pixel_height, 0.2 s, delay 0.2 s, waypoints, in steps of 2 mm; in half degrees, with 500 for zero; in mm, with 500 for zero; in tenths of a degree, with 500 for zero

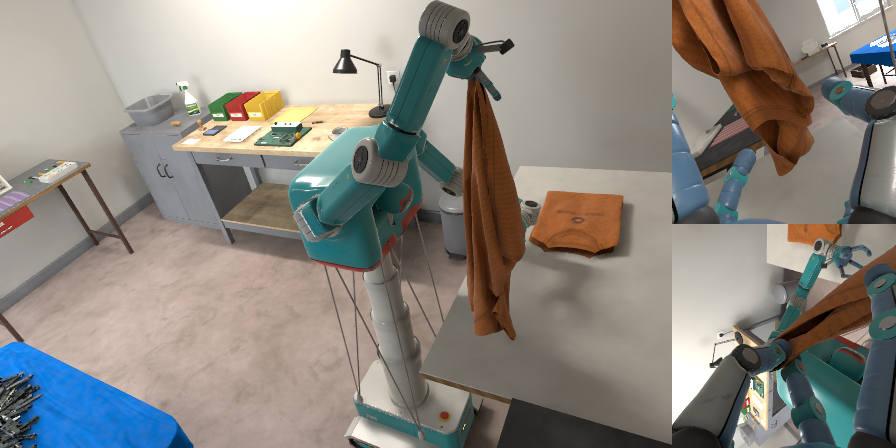R 215 370 1043, 33 69 64, -84 52 -13, 0, tips 0 -2 123, 75 0 122, 0 4 127, -75 0 122. L 297 977 1240, -64 -19 -74, -69 -29 67, 73, tips 0 44 123, 96 0 108, 0 -43 123, -95 0 110. Base. Camera 2000, -13 54 83, 97 23 0

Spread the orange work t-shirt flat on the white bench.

R468072817497487495500t500530473i501500500m500452453r500500500 L494240507497508509501t500500500i500500500m500500500r498500499 B500500500
